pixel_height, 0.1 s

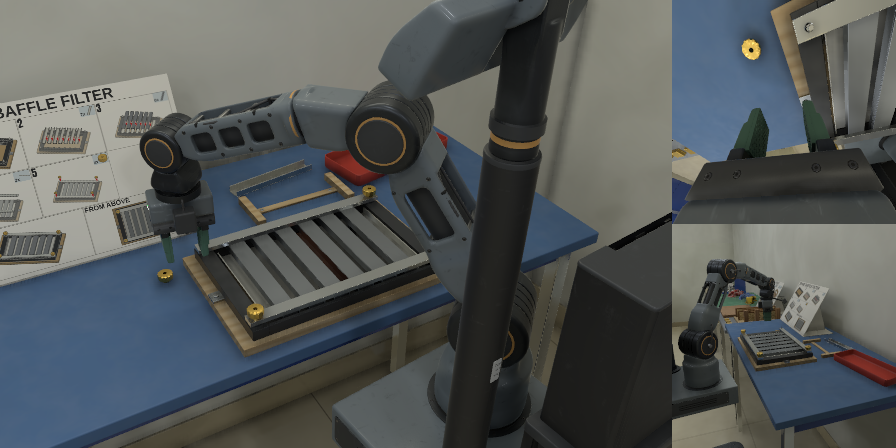R -236 676 938, 0 100 0, 94 0 35, 44. Base. Camera 766, 1 56 83, 100 -1 0

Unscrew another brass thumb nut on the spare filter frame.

R200255089500550499500 B500500500
